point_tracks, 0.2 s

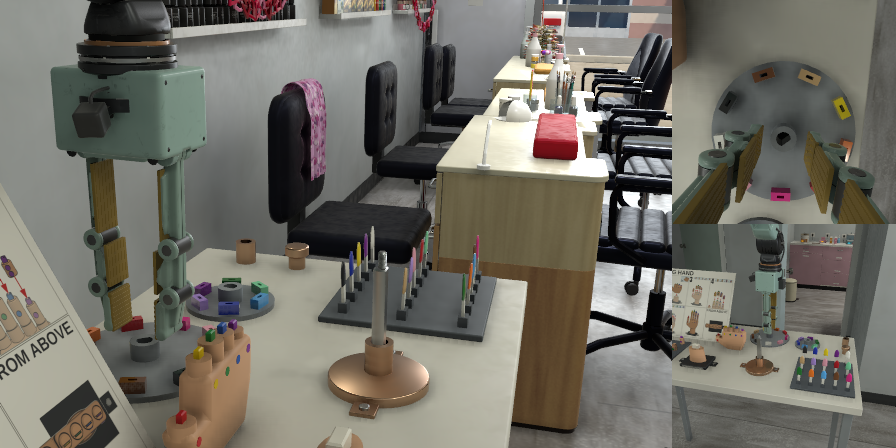R -196 85 795, -2 96 28, -94 -11 33, 47. Camera 1215, 2 -96 -28
0: (134.8, 191.3, 0.762)
1: (169.9, 311.6, 0.784)
2: (113.4, 301.8, 0.806)

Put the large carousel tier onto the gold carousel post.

0: (136.0, 211.8, 0.767)
1: (171.1, 330.6, 0.789)
2: (114.5, 320.3, 0.812)
